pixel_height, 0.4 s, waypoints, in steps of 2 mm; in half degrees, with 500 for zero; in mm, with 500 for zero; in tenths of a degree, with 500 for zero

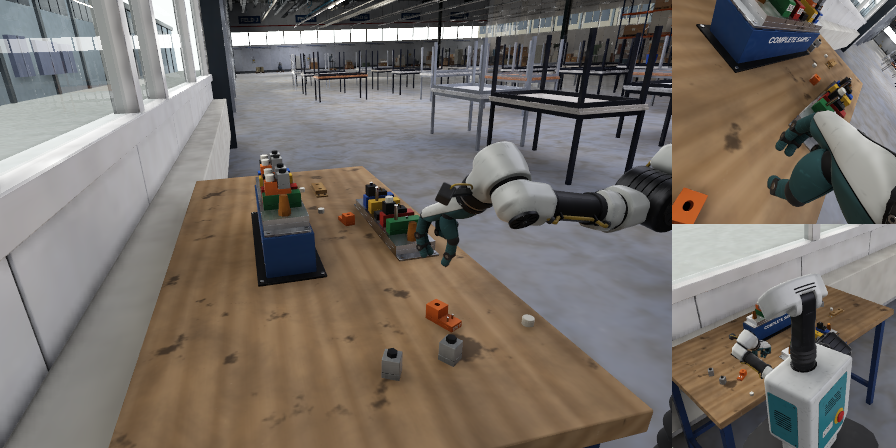R 183 368 734, -3 100 3, -54 -4 84, 33, tips 15 23 124, 23 71 126, 6 71 125, -10 40 66, -22 40 59. Base. Camera 1327, -1 37 93, 100 4 0

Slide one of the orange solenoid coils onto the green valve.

R432254478500500500499t500500500i500500500m500500501r500500500l500500500 B499501500
